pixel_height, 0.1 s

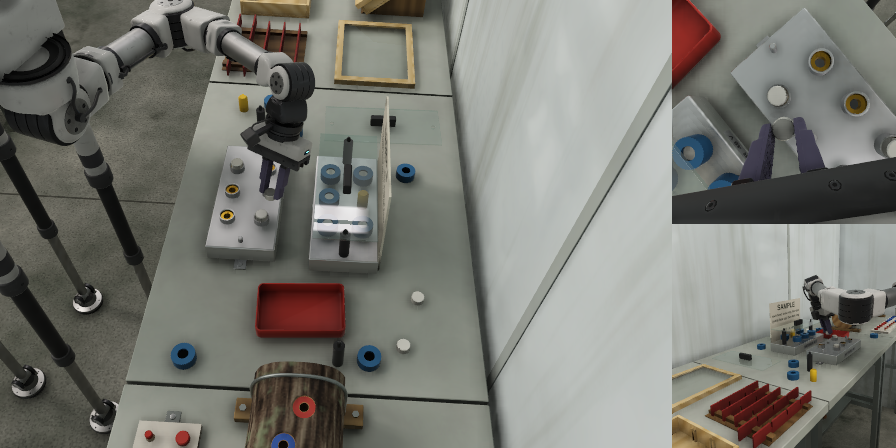R -93 876 779, -18 93 -31, -87 -1 49, 23. Base. Camera 968, 3 78 62, 100 -4 0

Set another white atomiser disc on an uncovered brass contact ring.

R270170091500500500496 B500500500
